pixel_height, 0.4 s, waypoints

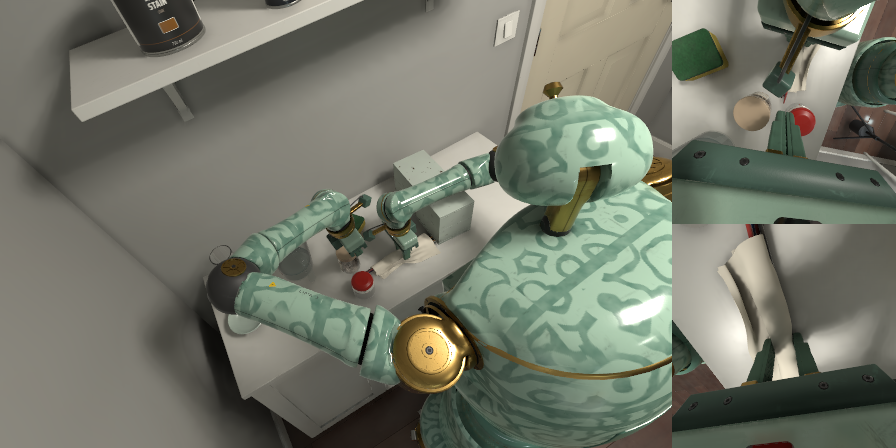R 26 922 614, 5 100 2, -46 1 89, 26. L -95 804 554, 16 98 9, 47 1 -88, 0. Base. Camera 936, -15 77 62, 98 19 0

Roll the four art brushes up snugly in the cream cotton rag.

R402250013500500500498 L356249132500500500505 B500500500
